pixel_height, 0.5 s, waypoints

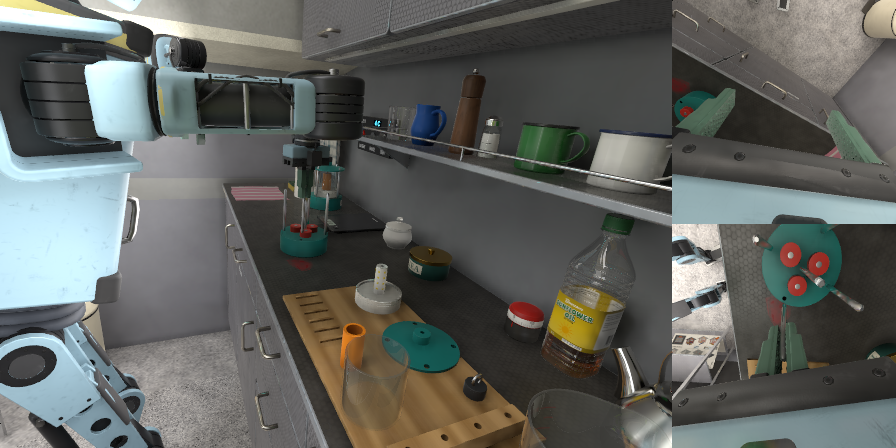R -64 221 877, -1 100 0, 78 1 63, 7. L -384 115 979, 0 100 0, -66 0 75, 110. Base. Camera 402, 3 32 95, 100 -8 0

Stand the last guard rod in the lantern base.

R303196171501500500493 L191136288500500500500 B500500500
